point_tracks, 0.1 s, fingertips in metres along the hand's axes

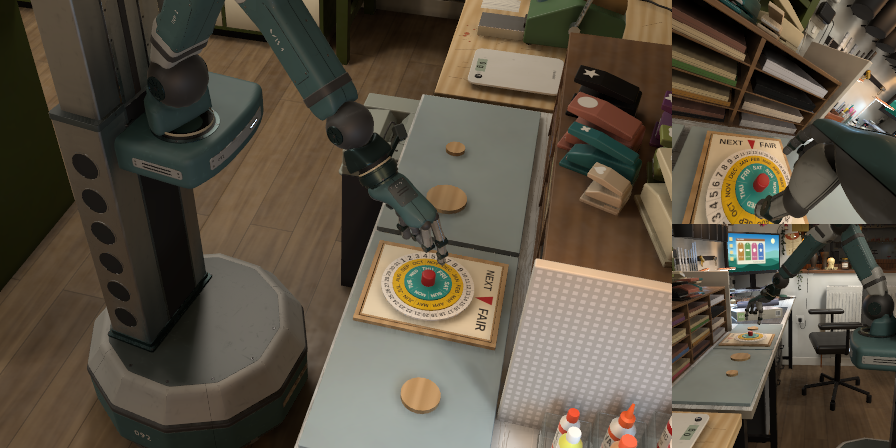R 145 35 1287, 22 71 67, 59 46 -67, 49, tips 15 3 124, 15 90 125, 6 44 70. Camera 1002, 0 -74 -67
0: (411.6, 191.1, 1.206)
1: (408.9, 234.5, 1.310)
2: (436.4, 254.2, 1.264)
3 thumb: (0.015, 0.003, 0.124)
4 index: (0.015, 0.090, 0.125)
5 middle: (0.006, 0.044, 0.070)

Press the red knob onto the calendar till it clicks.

0: (397.4, 167.5, 1.208)
1: (397.7, 219.1, 1.304)
2: (427.1, 233.3, 1.255)
5 middle: (0.006, 0.044, 0.074)
